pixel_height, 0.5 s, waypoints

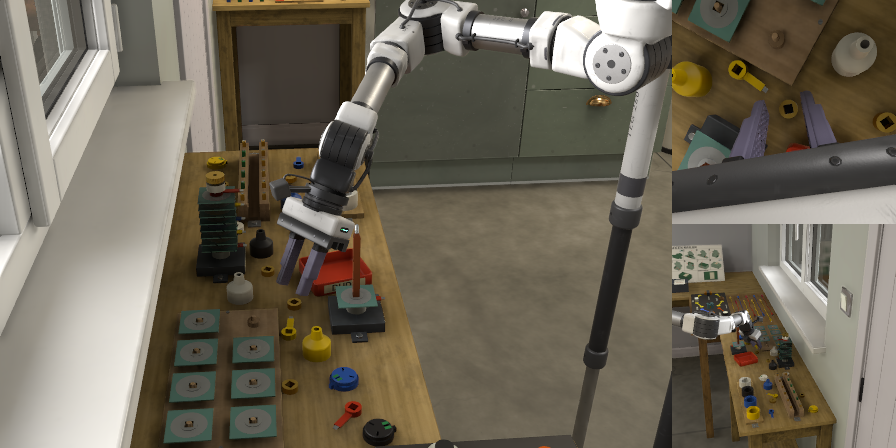R -65 691 1080, -35 87 -36, -71 1 70, 34. Base. Camera 737, 0 48 88, 100 0 0

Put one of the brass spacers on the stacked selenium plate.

R293296017500500500500
